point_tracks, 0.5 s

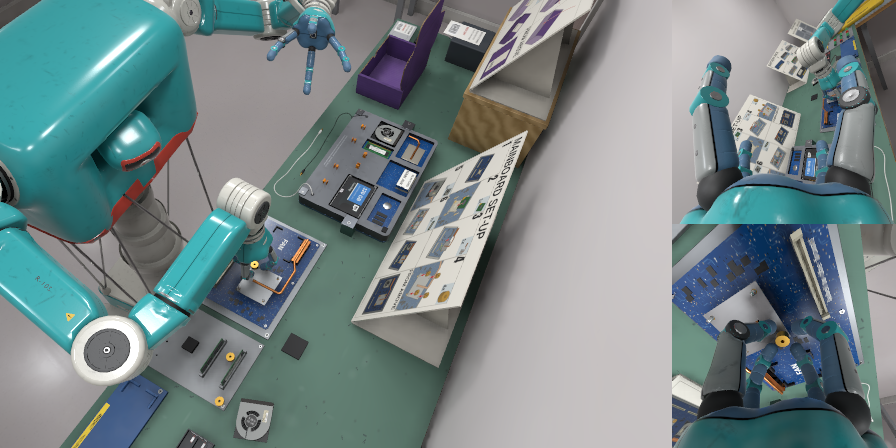R -170 82 921, -8 54 84, 19 -81 55, 27, tips 0 -20 123, 20 0 123, 0 19 123, -20 0 123. L -51 -312 856, -7 87 -49, -99 -12 -7, 126, tips 0 73 123, 73 0 123, 0 -73 123, -73 0 123. Base. Camera 866, 8 -54 -84
0: (247.9, 232.0, 0.821)
1: (249.2, 272.5, 0.908)
2: (255.8, 253.0, 0.934)
3: (0.000, -0.020, 0.123)
4: (0.020, 0.000, 0.123)
5: (0.000, 0.019, 0.123)
6: (-0.020, 0.000, 0.123)
10: (314.4, 19.7, 0.915)
11: (270.3, 54.6, 0.851)
12: (346.1, 65.8, 0.861)
13: (0.000, 0.073, 0.123)
14: (0.073, 0.000, 0.123)
15: (0.000, -0.073, 0.123)
16: (-0.073, 0.000, 0.123)
base: (0.000, 0.000, 0.000)

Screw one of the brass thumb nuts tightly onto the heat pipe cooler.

0: (247.9, 230.4, 0.818)
1: (259.9, 269.1, 0.910)
2: (245.5, 254.0, 0.926)
4: (0.019, 0.000, 0.123)
5: (0.000, 0.020, 0.123)
10: (314.4, 19.6, 0.915)
11: (270.2, 54.6, 0.851)
12: (346.0, 65.7, 0.861)
